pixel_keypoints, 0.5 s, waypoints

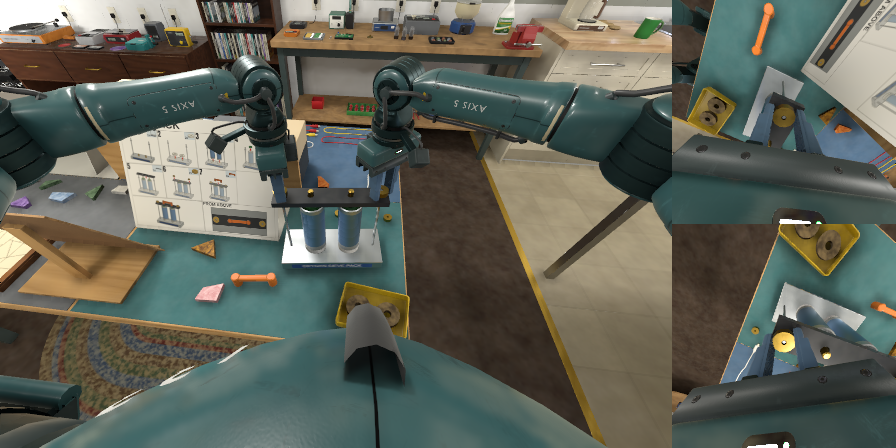R 95 -69 546, 1 66 75, -82 43 -37, 27. L -116 -69 543, 0 65 76, -21 -74 64, 29. Base. Head 6 49. Camera 1384, 0 -66 -75

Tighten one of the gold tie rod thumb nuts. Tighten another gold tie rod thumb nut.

R553370502553449483536447519 L432371500448440492438457509 B500500500
